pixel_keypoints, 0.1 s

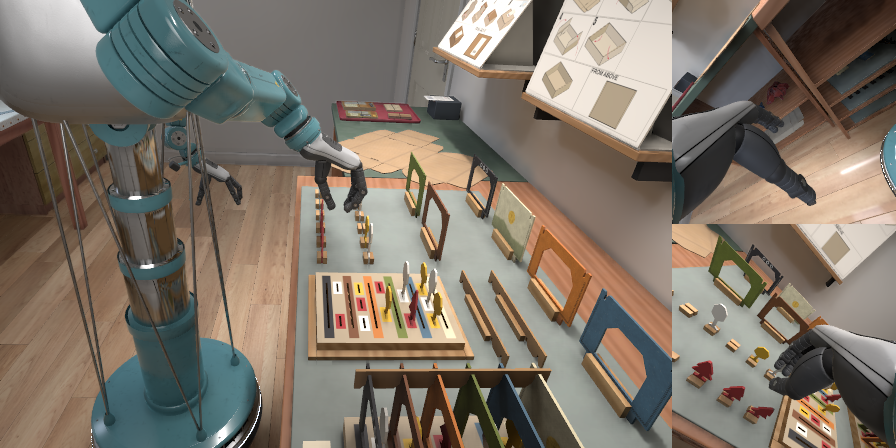R 6 -40 797, 1 87 48, 100 -3 2, 14, tips 15 32 124, 21 62 126, 4 61 125. L -359 -70 1311, -7 87 49, -97 5 -22, 96, tips 15 12 123, 21 -106 124, 4 -106 125. Base. Camera 1317, 5 -87 -49

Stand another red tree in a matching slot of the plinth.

R492362556483451552503450553t500499500i500500500m500501500 L380410500 B500500500
